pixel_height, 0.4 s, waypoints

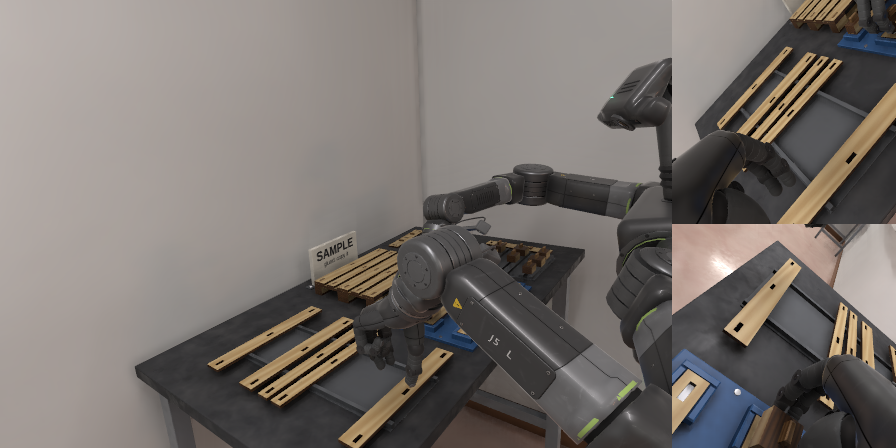R 167 450 882, 0 100 0, -66 0 -76, 31, tips 15 23 124, 24 68 125, 6 68 125, -10 43 56, -22 42 51. L 57 374 555, 0 100 0, 53 0 -85, 41, tips 15 -19 125, 24 -75 126, 6 -75 126, -10 -40 66, -21 -39 60. Base. Camera 502, -2 27 96, 100 8 0

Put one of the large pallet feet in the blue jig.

R428307050500499501486t502520495i499490497m500489496r500500500l501499500 L397366128500499500501t500500500i500500500m500500500r500500500l500500500 B500500500
